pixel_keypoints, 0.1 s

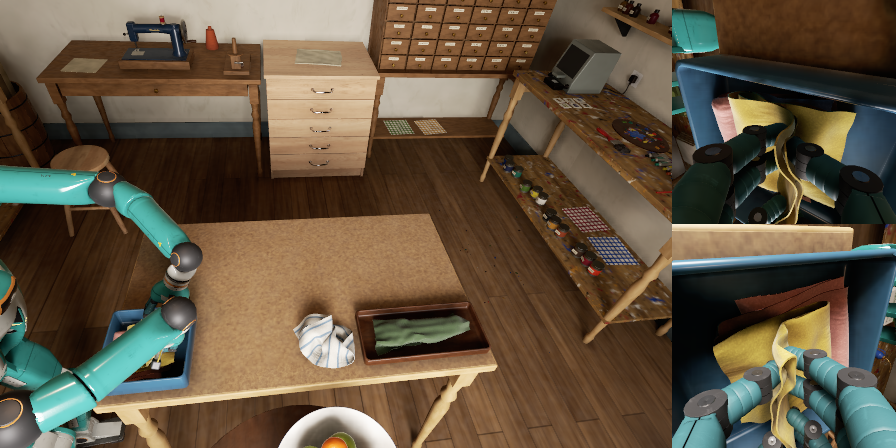R -455 311 984, -53 53 66, -85 -29 -45, 0, tips 0 -7 146, 12 6 148, -12 5 147. L -470 261 1040, -48 78 40, 85 29 44, 0, tips 0 7 146, 12 -4 147, -12 -4 148. Base. Camera 1000, 7 -72 -69

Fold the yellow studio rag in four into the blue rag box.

R335661508326687506318685506t500524486i500481490m500484492 L341600508331649508320646504t500476486i500519490m500518491 B500500500
